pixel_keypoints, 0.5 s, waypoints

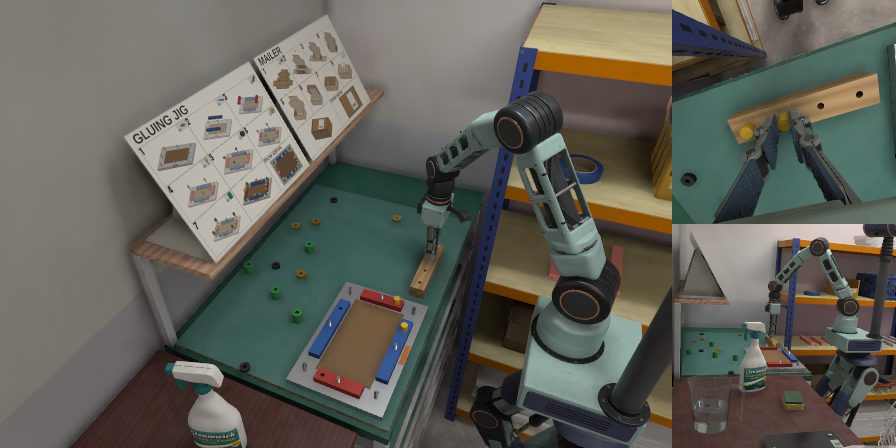R 275 77 1401, 2 79 62, -46 55 -69, 16. Base. Camera 1010, -3 -79 -62

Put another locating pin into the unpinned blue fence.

R585484464582532462580538470 B500500500
